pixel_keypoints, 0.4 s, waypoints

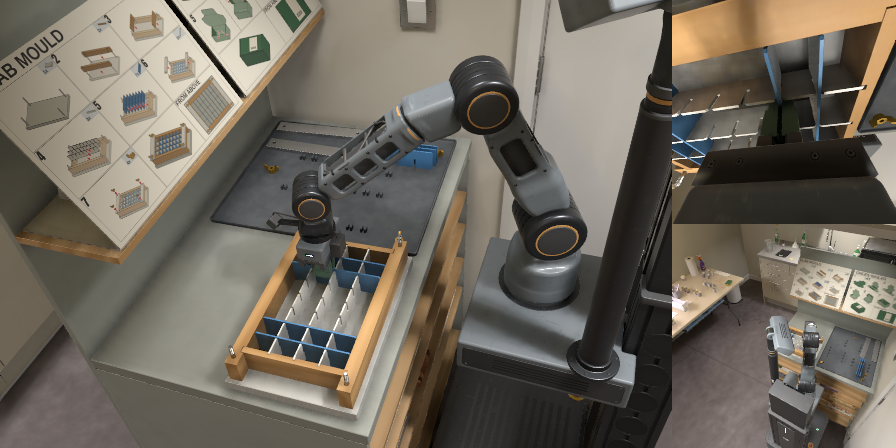R -23 90 1252, 11 74 67, 33 -66 68, 2. Base. Camera 968, -10 -74 -67

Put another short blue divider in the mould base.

R480501502484577499490559505
